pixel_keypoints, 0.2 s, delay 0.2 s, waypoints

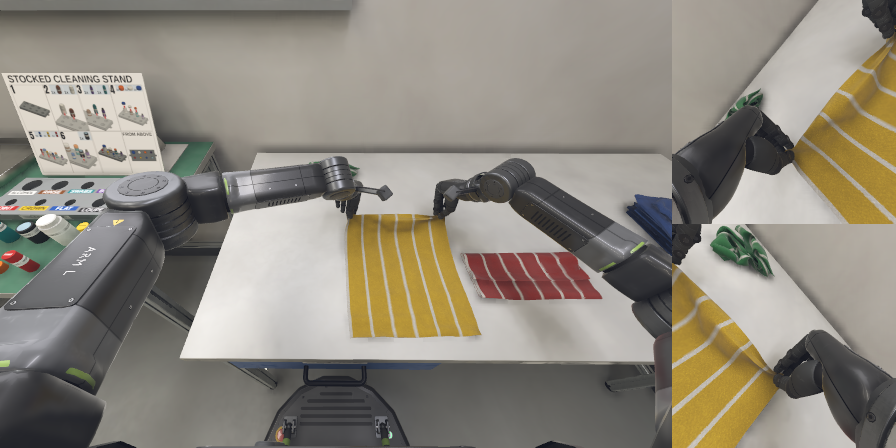R 295 -34 691, 0 65 76, -27 -74 62, 0, tips 16 36 124, 22 49 125, 4 49 125, -12 47 121, -27 49 110. L 45 -34 694, 0 65 76, -31 72 -62, 0, tips 15 -36 124, 21 -49 125, 4 -47 125, -12 -47 122, -27 -48 109. Base. Head 0 47. Camera 1373, 0 -65 -76

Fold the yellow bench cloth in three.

R609433568597483559594475558t500509497i499495498m500499499l500501500 L516432568513482560515475559t501490497i500505498m500500501r500499500l500500500 B500500500
